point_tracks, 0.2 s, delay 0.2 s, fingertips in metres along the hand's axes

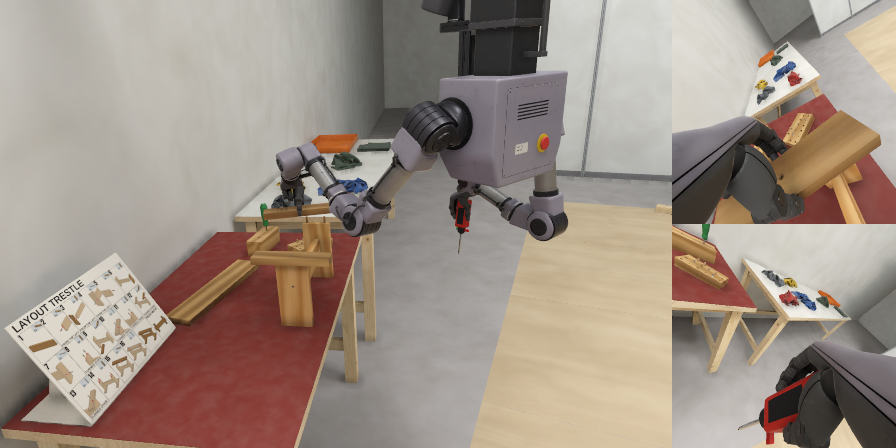R 472 -26 1806, 5 94 34, -35 -30 89, 31, tips -7 20 121, 22 61 123, 5 70 125, -14 78 122, -32 66 110. L -128 -53 1647, 7 94 34, 8 34 -94, 49, tips 15 -14 125, 23 -79 125, 5 -79 125, -12 -43 56, -28 -40 51. Base. Camera 801, -6 -94 -34
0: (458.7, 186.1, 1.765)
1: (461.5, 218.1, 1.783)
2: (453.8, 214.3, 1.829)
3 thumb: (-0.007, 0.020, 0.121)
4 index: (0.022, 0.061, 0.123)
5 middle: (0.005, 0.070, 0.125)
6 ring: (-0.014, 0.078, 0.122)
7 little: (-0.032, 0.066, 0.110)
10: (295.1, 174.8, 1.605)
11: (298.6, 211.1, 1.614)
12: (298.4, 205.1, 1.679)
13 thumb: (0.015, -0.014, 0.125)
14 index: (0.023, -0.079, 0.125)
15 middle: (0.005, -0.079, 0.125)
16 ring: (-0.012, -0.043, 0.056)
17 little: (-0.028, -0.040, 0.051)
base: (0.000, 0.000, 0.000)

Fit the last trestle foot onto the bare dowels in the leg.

0: (458.8, 185.8, 1.765)
1: (460.4, 217.2, 1.790)
2: (454.9, 214.5, 1.822)
3 thumb: (0.011, 0.067, 0.104)
4 index: (0.020, 0.040, 0.112)
5 middle: (0.005, 0.054, 0.118)
6 ring: (-0.011, 0.071, 0.121)
7 little: (-0.026, 0.067, 0.109)
10: (310.6, 172.5, 1.654)
11: (311.7, 207.2, 1.670)
12: (314.5, 202.4, 1.721)
13 thumb: (0.021, -0.064, 0.106)
14 index: (0.021, -0.052, 0.118)
15 middle: (0.005, -0.054, 0.117)
17 little: (-0.027, -0.039, 0.052)
